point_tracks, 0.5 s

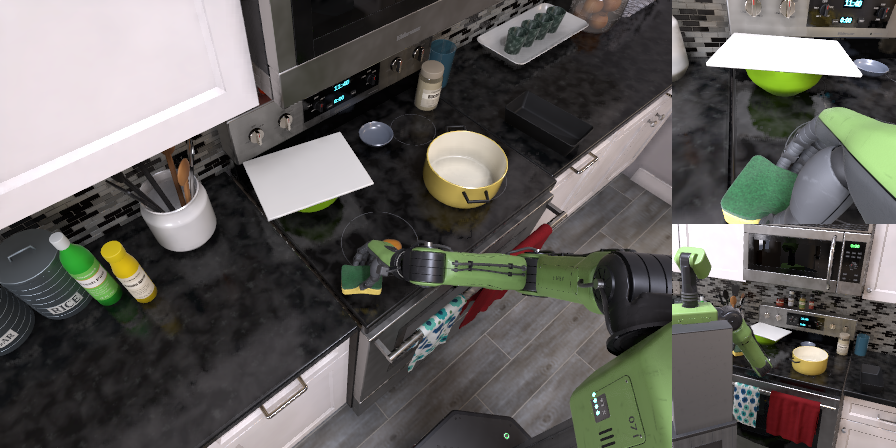R 60 117 1039, -45 60 66, -16 -78 61, 46, tips 16 14 125, 21 75 126, 4 74 126, -13 70 122. Camera 992, -1 -58 -81
0: (386.9, 243.3, 0.960)
1: (363.0, 284.3, 1.019)
2: (357.6, 260.8, 1.059)
3: (0.016, 0.014, 0.125)
4: (0.021, 0.075, 0.126)
5: (0.004, 0.074, 0.126)
6: (-0.013, 0.070, 0.122)

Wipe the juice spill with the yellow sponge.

0: (405.5, 240.2, 1.009)
1: (380.0, 274.3, 1.079)
2: (378.1, 257.0, 1.109)
3: (0.015, 0.020, 0.125)
4: (0.021, 0.073, 0.125)
5: (0.004, 0.072, 0.125)
6: (-0.013, 0.068, 0.121)
